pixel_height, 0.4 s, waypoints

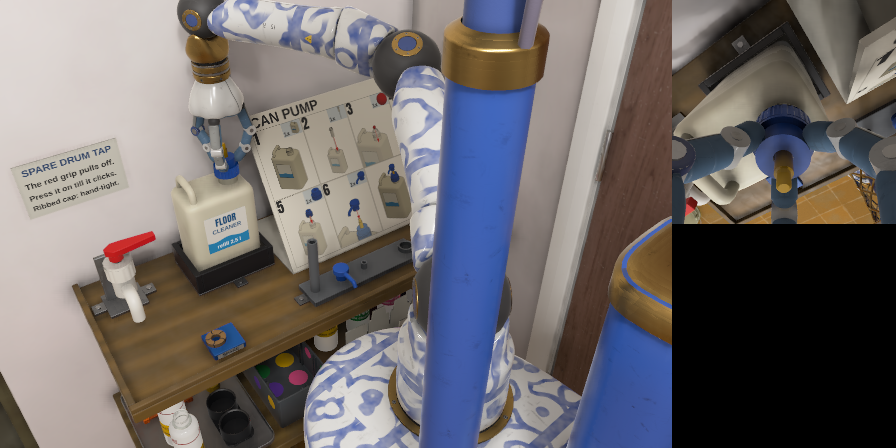R -211 555 962, 0 100 1, 86 0 -51, 29, tips 0 -22 147, 19 11 146, -20 12 146. Base. Camera 781, -2 59 81, 100 3 0

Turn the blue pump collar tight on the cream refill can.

R224156226500513500485t500521490i476486485m525486485 B500500500
